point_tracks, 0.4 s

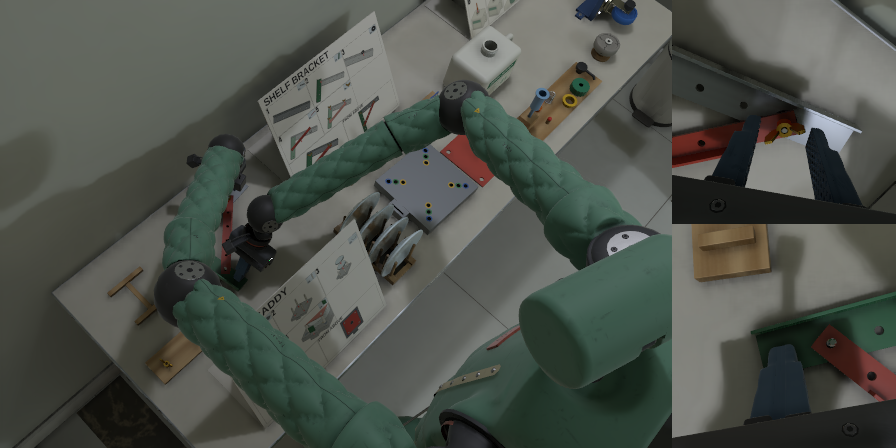R -238 126 1738, -37 71 59, -79 -58 20, 0. L -279 -77 1816, -12 42 90, 41 -80 43, 40. Base. Camera 1649, 10 -44 -89
0: (253.4, 240.1, 1.667)
1: (241.7, 276.5, 1.736)
2: (235.5, 271.7, 1.740)
10: (226.0, 170.4, 1.708)
11: (232.4, 183.9, 1.829)
12: (221.2, 202.2, 1.803)
base: (0.000, 0.000, 0.000)

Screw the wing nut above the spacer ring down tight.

0: (253.5, 240.6, 1.668)
1: (242.0, 277.0, 1.738)
2: (235.8, 272.2, 1.742)
10: (226.4, 170.2, 1.708)
11: (222.2, 183.6, 1.825)
12: (231.9, 202.4, 1.806)
